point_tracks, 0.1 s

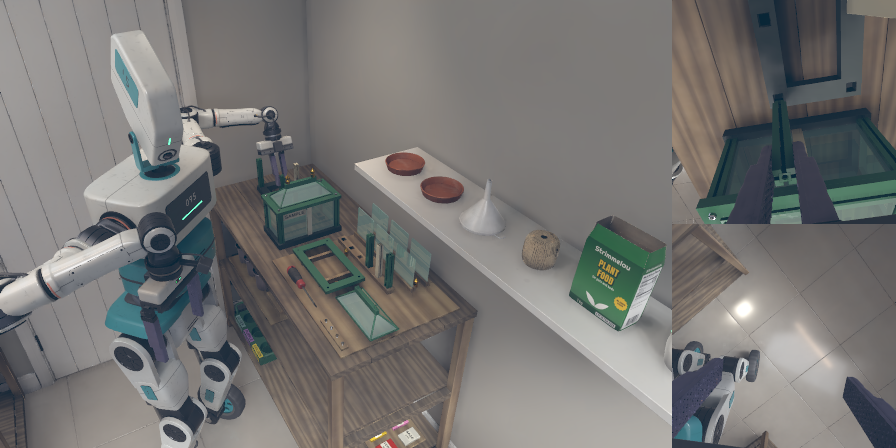R -331 230 1119, 0 83 56, -32 53 -79, 128. L -208 -163 2027, 16 95 28, 88 -27 39, 20. Base. Camera 1159, 0 -83 -56
0: (169.6, 288.4, 1.051)
1: (197.8, 308.3, 1.177)
2: (159.5, 356.6, 1.060)
10: (274.9, 150.2, 1.993)
11: (285.7, 179.6, 2.035)
12: (276.2, 182.0, 2.019)
base: (0.000, 0.000, 0.000)

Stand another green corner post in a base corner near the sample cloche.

0: (169.6, 288.7, 1.051)
1: (197.8, 308.5, 1.176)
2: (159.5, 356.9, 1.060)
10: (274.9, 151.8, 1.998)
11: (283.3, 181.7, 2.036)
12: (278.6, 183.0, 2.028)
base: (0.000, 0.000, -0.001)
